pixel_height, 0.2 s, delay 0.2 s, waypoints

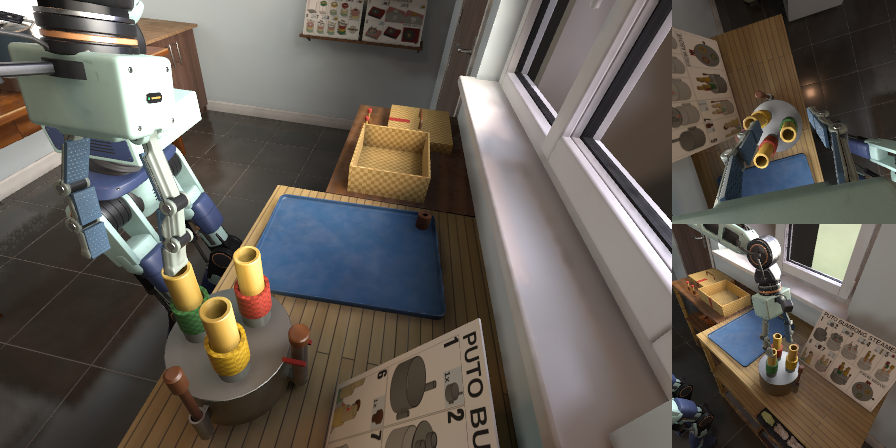R -197 254 243, -5 97 -24, -98 0 21, 80. Base. Camera 586, 4 66 75, 100 -6 0

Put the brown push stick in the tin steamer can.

done
